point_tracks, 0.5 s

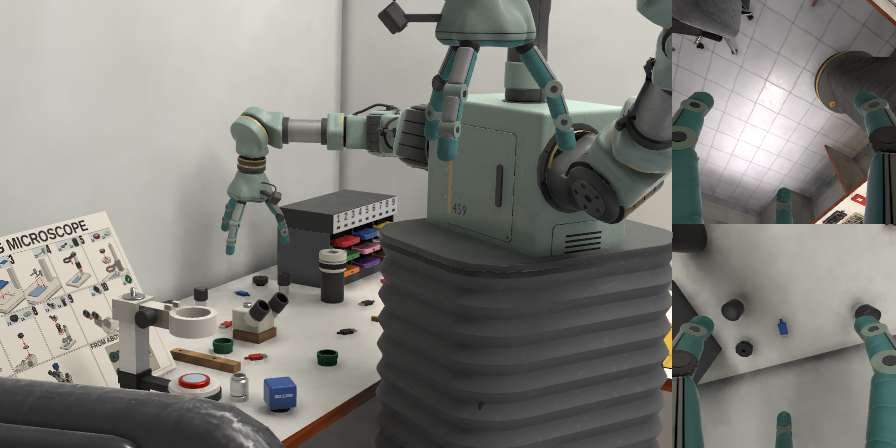R -189 28 2269, -8 94 33, -98 -2 -18, 142, tips 0 -82 147, 71 41 146, -71 41 147. L 143 -85 1046, -1 98 21, -50 -18 85, 142, tips 0 82 147, 71 -41 147, -71 -41 147. Base. Camera 638, 2 -98 -21
0: (249.4, 182.6, 2.230)
1: (284.0, 237.2, 2.284)
2: (207.9, 235.5, 2.255)
3: (0.000, -0.082, 0.147)
4: (0.071, 0.041, 0.146)
5: (-0.071, 0.041, 0.147)
10: (485.2, 11.6, 1.021)
11: (433.2, 127.3, 1.115)
12: (535.1, 146.5, 0.978)
13: (0.000, 0.082, 0.147)
14: (0.071, -0.041, 0.147)
15: (-0.071, -0.041, 0.147)
base: (0.000, 0.000, 0.000)

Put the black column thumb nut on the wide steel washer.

0: (259.6, 202.1, 2.332)
1: (292.6, 256.5, 2.371)
2: (220.6, 248.8, 2.378)
3: (0.000, -0.083, 0.147)
10: (485.1, 11.4, 1.021)
11: (433.1, 127.1, 1.115)
12: (535.0, 146.3, 0.978)
